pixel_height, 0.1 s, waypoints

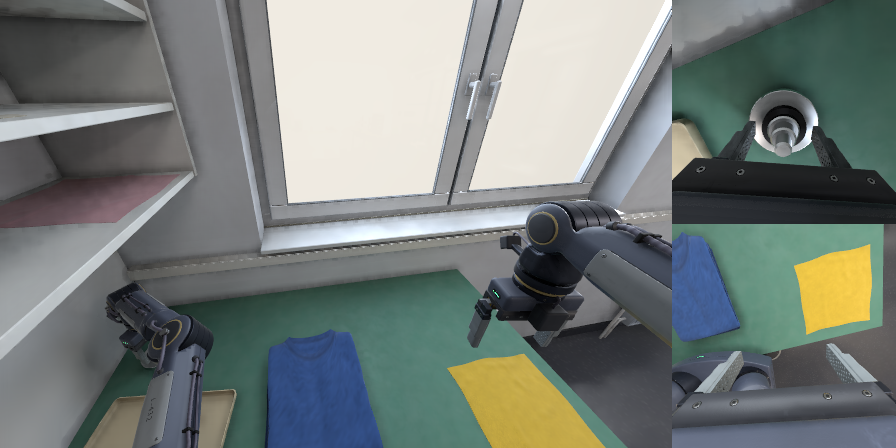R 301 378 264, 0 100 0, 100 0 1, 110. L -581 732 476, 0 100 -1, 25 0 97, 74. Base. Camera 770, 0 49 87, 100 0 0

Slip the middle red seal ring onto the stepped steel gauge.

R508337391500500500500 L151340090500500501494 B501500500
